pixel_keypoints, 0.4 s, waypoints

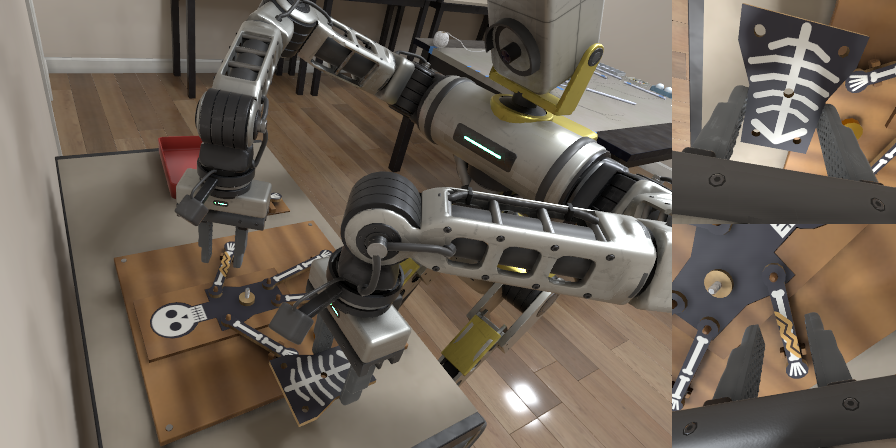R -161 44 627, -18 79 59, -98 -17 -8, 34. L 0 158 485, -18 78 60, -48 -60 64, 55. Base. Camera 483, 18 -79 -59

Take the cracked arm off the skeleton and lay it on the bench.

R391460540 L522601499486679493514750506 B500500500
